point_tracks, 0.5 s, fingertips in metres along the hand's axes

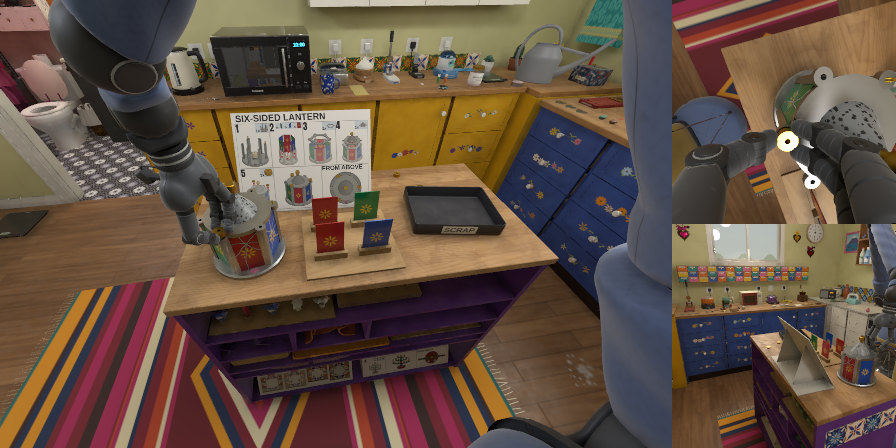R -252 14 552, 2 65 76, 18 -75 63, 13, tips 0 -18 176, 15 18 178, -15 18 177. Camera 554, 0 -73 -68
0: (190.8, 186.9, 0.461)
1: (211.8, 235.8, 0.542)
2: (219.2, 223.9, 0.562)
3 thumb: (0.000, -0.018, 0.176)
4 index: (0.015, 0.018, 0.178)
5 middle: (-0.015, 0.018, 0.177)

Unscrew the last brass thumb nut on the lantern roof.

0: (191.7, 186.1, 0.462)
1: (216.0, 232.8, 0.546)
2: (216.9, 225.6, 0.559)
3 thumb: (0.000, -0.013, 0.175)
4 index: (0.015, 0.013, 0.176)
5 middle: (-0.015, 0.015, 0.176)
